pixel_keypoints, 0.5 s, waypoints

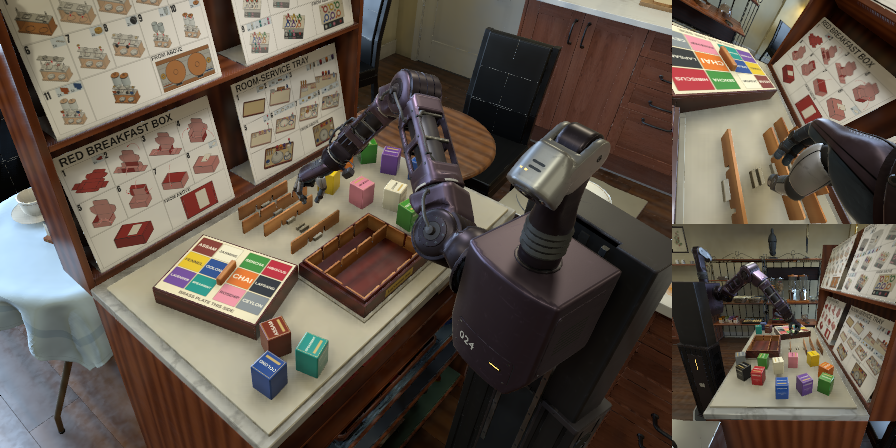R -65 -65 1431, -5 77 64, -100 -6 0, 18, tips 13 24 104, 20 54 105, 5 55 105, -8 34 55, -18 33 50. Base. Camera 994, 3 -77 -64

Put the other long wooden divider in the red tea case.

R449379541457442532443432546t500500500i500500499m500500500l500500500 B500500500
